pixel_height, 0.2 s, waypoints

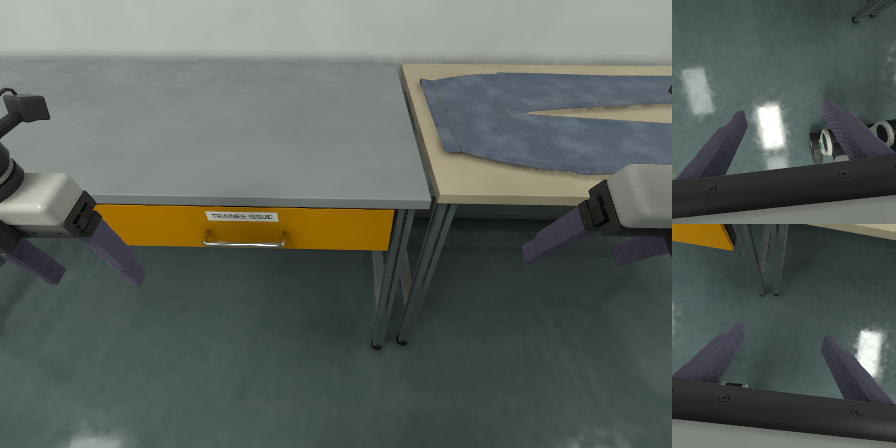R 300 317 259, 1 93 37, 100 0 -2, 102. L -319 356 257, 0 99 14, 100 0 -2, 100. Base. Head 0 46. Camera 611, 0 72 70, 100 0 0

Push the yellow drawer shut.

done
